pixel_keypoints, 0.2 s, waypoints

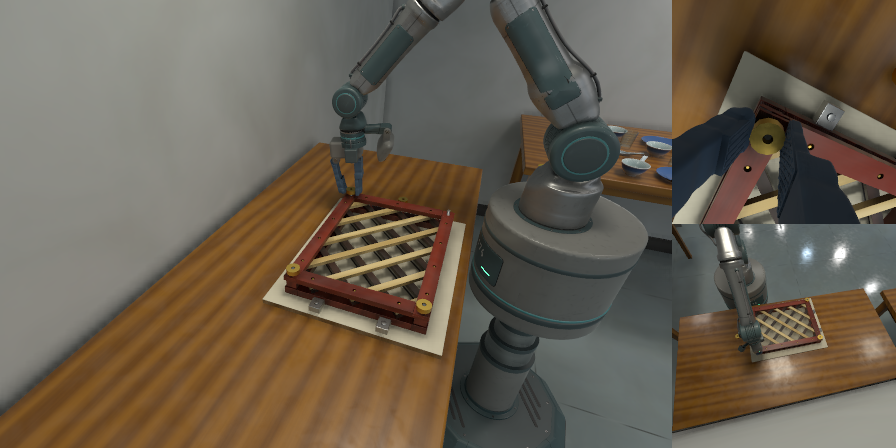R 56 -97 1039, 9 84 54, 98 3 -20, 26. Base. Camera 576, 2 -83 -56

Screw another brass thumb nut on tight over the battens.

R516387500513446501523450490 B500500500
